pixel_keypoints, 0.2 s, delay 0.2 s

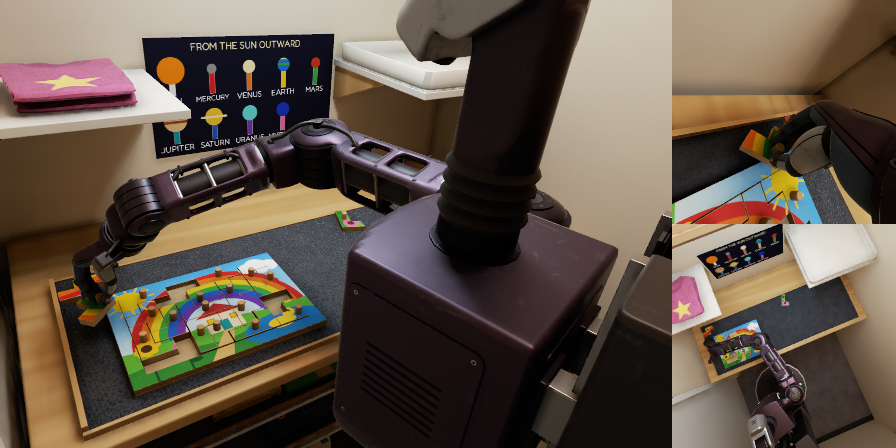R -370 113 761, -7 87 49, -93 -23 28, 8, tips 13 30 104, 20 51 105, 5 50 104, -8 35 52, -18 34 47. Base. Camera 572, 7 -87 -49

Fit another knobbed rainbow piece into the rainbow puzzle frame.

R279491545298585550283587532t500501500i500499500r500500500l500500500 B500500500
